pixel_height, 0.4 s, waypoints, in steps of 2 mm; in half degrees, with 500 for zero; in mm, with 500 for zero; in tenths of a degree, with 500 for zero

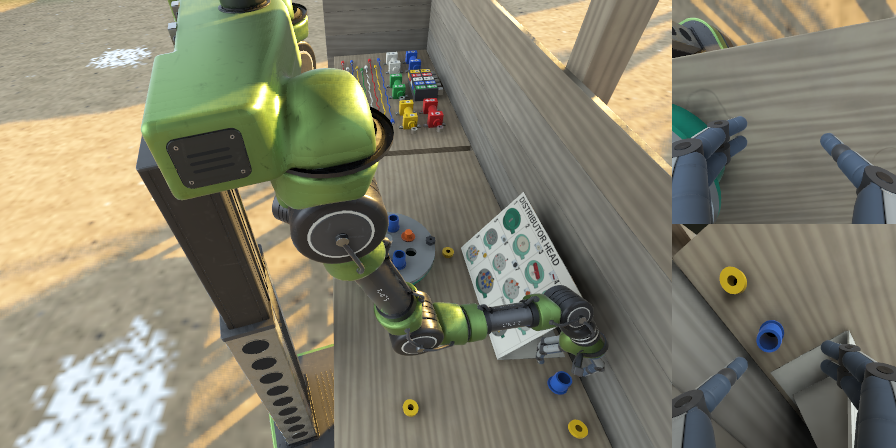R 505 944 385, 0 100 1, -90 0 44, 80, tips 0 -49 145, 12 48 147, -12 48 147. L 32 954 1100, 0 100 0, 24 0 97, 80, tips 0 49 145, 12 -48 146, -12 -48 146. Base. Camera 1888, -5 72 69, 100 7 0

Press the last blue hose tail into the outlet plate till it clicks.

R566369460499506499501t500500500i500500500m500500500 L360189467500500500501t500500500i500500500m500500500 B500500500
